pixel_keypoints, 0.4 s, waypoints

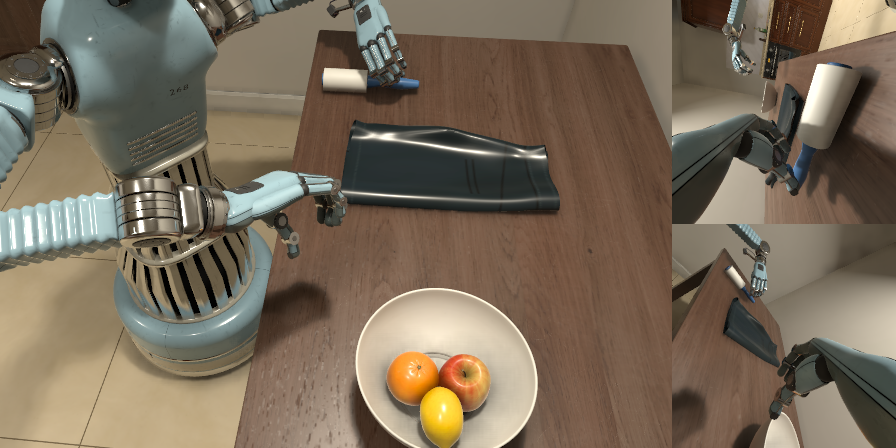R -40 12 800, 41 72 55, 64 -66 39, 52, tips 16 55 128, 24 124 127, 7 123 127, -11 124 123, -28 127 106. L 125 -349 1275, 62 56 55, 7 -74 67, 51, tips 17 -55 128, 25 -123 127, 6 -123 127, -11 -123 123, -28 -126 106. Camera 824, 0 -63 -77

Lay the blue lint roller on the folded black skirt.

R431413500t500499500i500500500m500500500r500500500l500499500 L527233519558278516557302520t500498500i500501500m500500500r500500500l500500500
